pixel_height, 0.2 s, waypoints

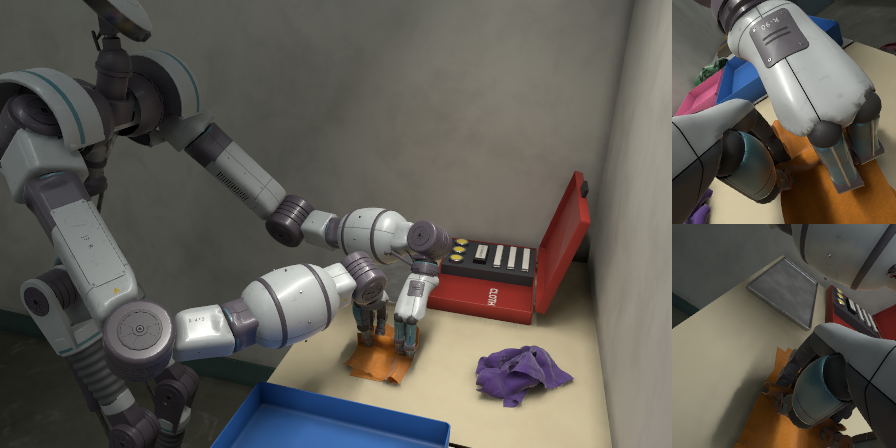R 78 772 1163, 4 100 -1, 35 0 94, 1, tips 21 50 151, 30 70 153, 6 72 153. L 160 771 1131, -2 100 0, 29 1 96, 0, tips 22 -51 151, 29 -71 153, 6 -70 153. Base. Camera 802, 0 38 92, 100 0 0

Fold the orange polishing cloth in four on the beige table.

R369330051499500500499t501511496i500494498m500498499 L405337052500500500500t501489496i500508497m499502498 B500500500
